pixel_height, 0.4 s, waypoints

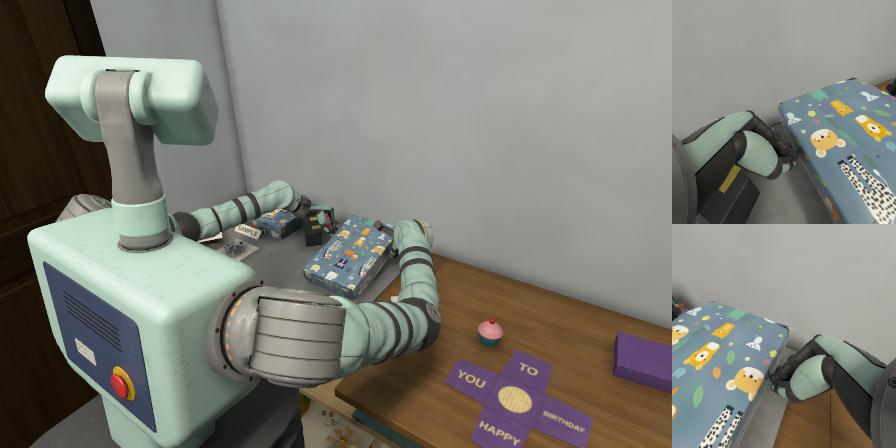R 120 679 1003, -44 83 33, 60 0 80, 0, tips 10 31 103, 18 37 104, 4 40 105. L -36 678 1118, 45 83 -33, -60 0 -80, 0, tips 10 -32 103, 18 -36 103, 4 -41 105. Base. Camera 750, -3 50 86, 100 5 0

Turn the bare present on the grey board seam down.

R389265035501500500501t501503499i501506502m500500500 L333244036500500499501t501497499i502494501m500500500 B500500500
